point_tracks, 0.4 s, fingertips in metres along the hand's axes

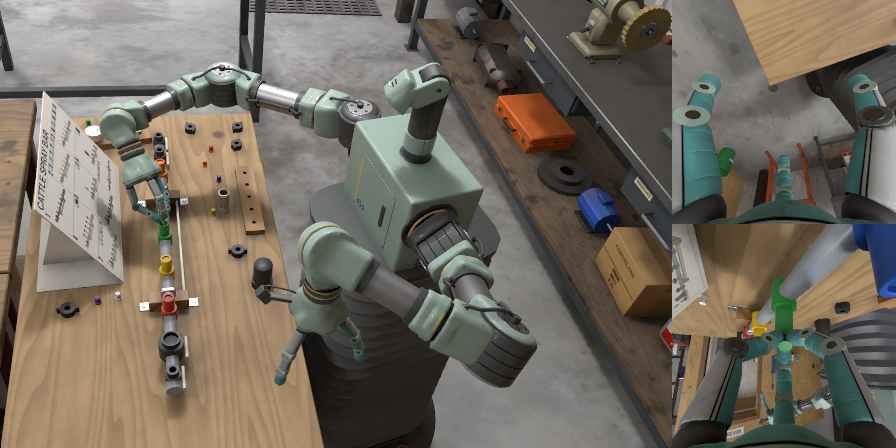R -424 -22 1597, 37 91 16, 92 -39 5, 5, tips 0 -10 146, 10 6 146, -9 5 146. L -41 207 1125, -13 70 70, -39 -69 61, 142, tips 0 82 147, 71 -41 147, -71 -41 147. Base. Camera 2154, 13 -70 -70
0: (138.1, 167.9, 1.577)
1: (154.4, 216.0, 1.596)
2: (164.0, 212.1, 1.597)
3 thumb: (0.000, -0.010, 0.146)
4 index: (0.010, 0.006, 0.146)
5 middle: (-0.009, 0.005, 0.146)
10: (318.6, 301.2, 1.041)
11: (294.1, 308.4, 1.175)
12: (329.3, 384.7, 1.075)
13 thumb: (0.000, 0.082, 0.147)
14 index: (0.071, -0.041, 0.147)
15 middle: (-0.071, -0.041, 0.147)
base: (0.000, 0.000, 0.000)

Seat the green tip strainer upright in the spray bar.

0: (138.0, 163.9, 1.565)
1: (154.0, 212.1, 1.591)
2: (161.9, 209.2, 1.592)
3 thumb: (0.000, -0.002, 0.142)
4 index: (0.001, 0.000, 0.140)
5 middle: (0.002, 0.000, 0.140)
10: (318.6, 301.2, 1.041)
11: (294.1, 308.3, 1.175)
12: (329.3, 384.7, 1.075)
